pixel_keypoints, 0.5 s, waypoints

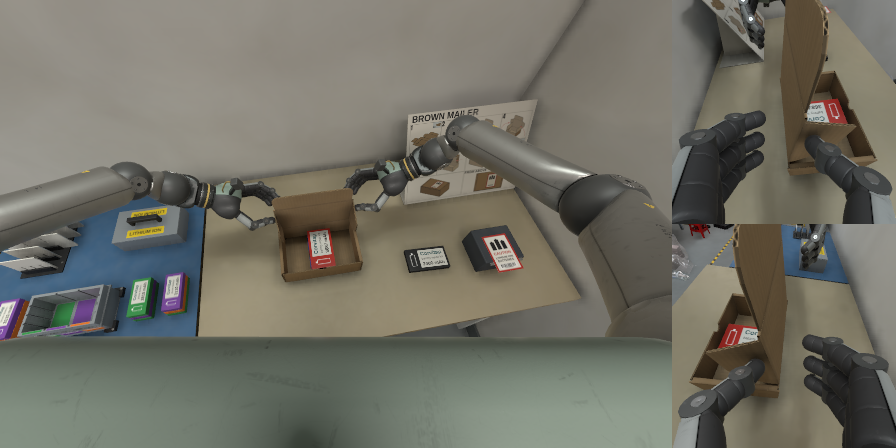R 56 -74 761, -81 41 43, -28 -90 32, 38, tips 0 -29 145, 23 27 147, 0 27 147, -23 28 147. L -177 -39 736, 80 17 57, 4 94 -34, 40, tips 0 30 144, 23 -27 147, 0 -27 146, -23 -28 146. Base. Head 0 60. Camera 813, 0 -50 -87

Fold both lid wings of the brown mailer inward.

R546433494510475496505453491t500502501i500491500m500491500r500491500 L401462502445489504446464499t500500501i500509500m500509500r500508500 B500500500
